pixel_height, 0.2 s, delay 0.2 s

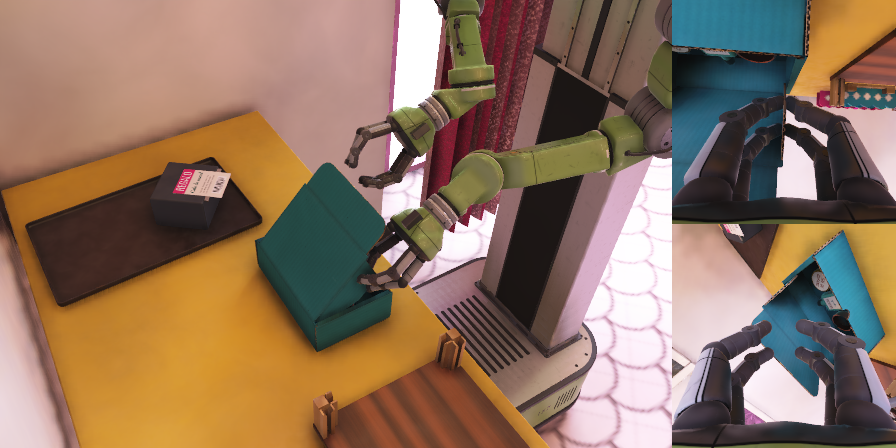R 43 727 894, -79 44 -42, 59 74 -33, 26, tips 18 -21 146, 18 21 147, -18 21 147, -18 -21 146. L 49 803 703, -74 50 -45, 53 3 -85, 0, tips 18 6 145, 18 -6 145, -18 -7 146, -18 5 146. Base. Camera 922, 0 69 72, 100 0 0

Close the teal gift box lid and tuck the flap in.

R359170214526484517499t500500500i500499500m500500500r500500500 L365278119500500500500t500476485i500534476m500537473r500467477 B500500500
